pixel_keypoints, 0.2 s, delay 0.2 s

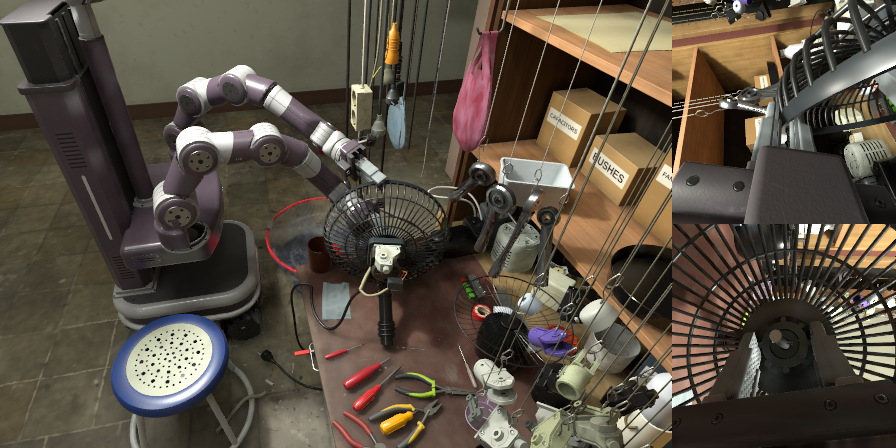R 128 52 1111, 54 65 -53, 25 -73 -63, 51. L 109 -105 1047, 63 60 -49, 14 53 83, 11. Camera 915, 0 -77 -64

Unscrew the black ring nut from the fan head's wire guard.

R522482496543538495552516505 L512397499543440498542431504
